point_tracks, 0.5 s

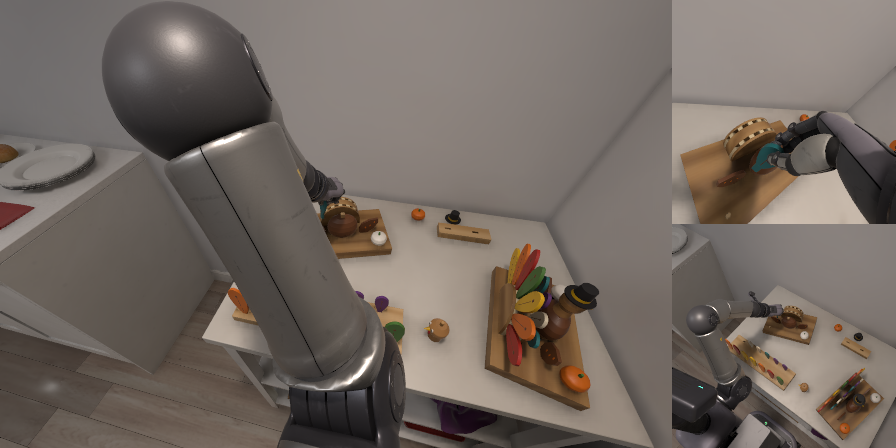R -31 -58 654, -19 42 89, 84 -40 37, 1, tips 13 33 105, 20 47 105, 5 46 106, -9 36 47. Base. Head -78 45. Camera 1455, 0 -71 -71
0: (331.3, 171.3, 0.548)
1: (319.1, 201.5, 0.651)
2: (326.3, 198.4, 0.658)
3: (0.013, 0.033, 0.105)
4: (0.020, 0.047, 0.105)
5: (0.005, 0.046, 0.106)
6: (-0.009, 0.036, 0.047)
base: (0.000, 0.000, 0.000)
head: (-1.357, 0.785)

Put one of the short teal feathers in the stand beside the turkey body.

0: (350.4, 159.1, 0.571)
1: (330.5, 193.3, 0.662)
2: (334.9, 188.9, 0.674)
3: (0.015, 0.050, 0.099)
4: (0.019, 0.040, 0.102)
5: (0.004, 0.038, 0.102)
